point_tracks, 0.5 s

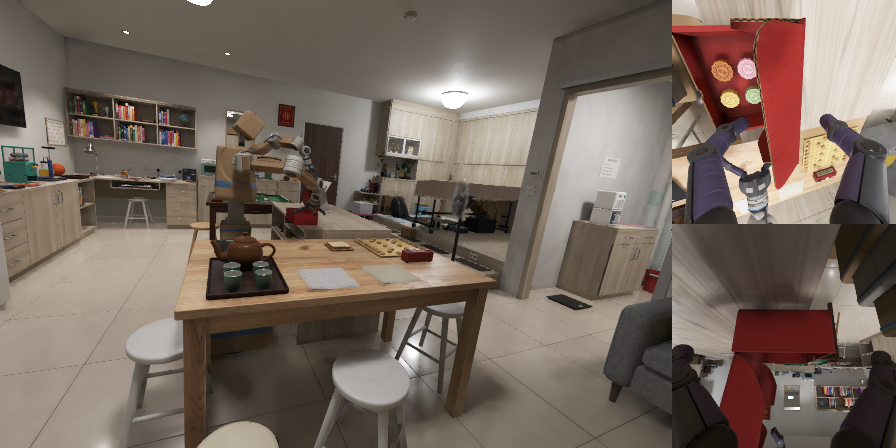R -177 -60 1796, -32 49 81, -94 -3 -35, 126, tips 0 -102 126, 0 102 129. L -166 -270 1956, 20 97 16, 91 -25 32, 84, tips 0 51 146, 0 -50 146. Base. Camera 386, 9 -98 -19
0: (312.1, 203.3, 1.699)
1: (318.3, 214.1, 1.822)
2: (296.2, 213.1, 1.771)
3: (0.000, -0.102, 0.126)
4: (0.000, 0.102, 0.129)
10: (307.5, 167.2, 1.937)
11: (318.2, 182.8, 1.973)
12: (304.2, 185.8, 1.940)
13: (0.000, 0.051, 0.146)
14: (0.000, -0.050, 0.146)
base: (0.000, 0.000, 0.000)

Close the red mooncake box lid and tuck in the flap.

0: (310.8, 207.1, 1.729)
1: (316.5, 216.7, 1.855)
2: (294.9, 216.1, 1.799)
10: (307.9, 167.4, 1.939)
11: (318.8, 182.9, 1.974)
12: (304.8, 186.0, 1.942)
13: (0.000, 0.050, 0.146)
